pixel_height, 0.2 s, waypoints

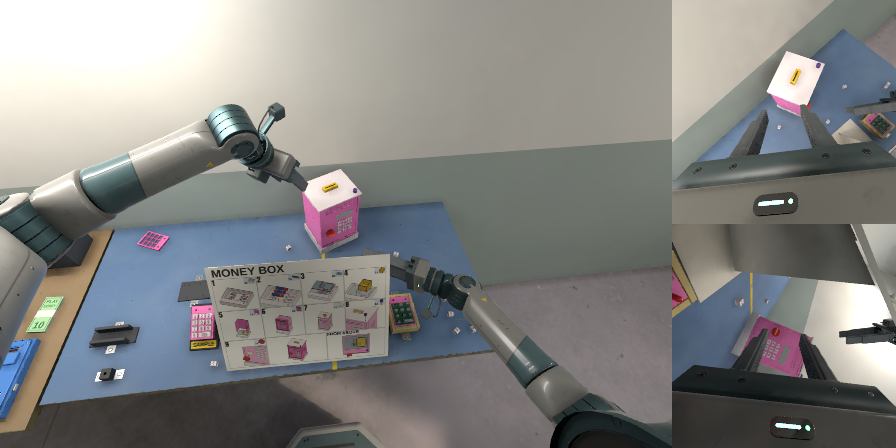R 92 730 469, -87 13 47, -22 -97 -14, 58. L -112 522 563, 23 85 47, 88 2 -48, 60. Base. Camera 855, 0 78 63, 100 0 0

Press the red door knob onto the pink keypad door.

done
